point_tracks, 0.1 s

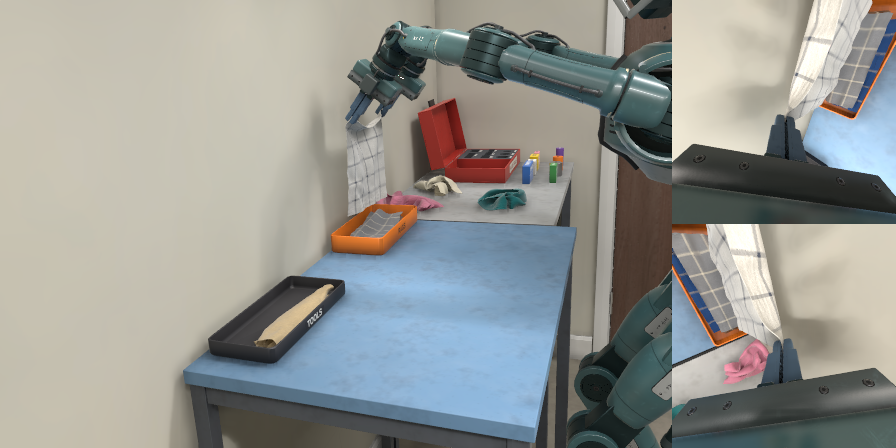R 119 -293 1675, -49 74 46, -78 -61 14, 2. L 38 -245 1480, -51 73 47, 76 63 -15, 2. Base. Camera 499, -7 -96 -28
0: (405.9, 70.9, 1.619)
1: (384.1, 112.5, 1.673)
2: (377.5, 107.5, 1.676)
10: (379.9, 72.5, 1.424)
11: (355.3, 118.9, 1.478)
12: (348.0, 113.2, 1.482)
base: (0.000, 0.000, 0.000)

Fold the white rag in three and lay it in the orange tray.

0: (406.0, 70.9, 1.619)
1: (383.8, 112.2, 1.673)
2: (377.7, 107.7, 1.676)
10: (380.0, 72.5, 1.424)
11: (355.0, 118.7, 1.479)
12: (348.3, 113.4, 1.482)
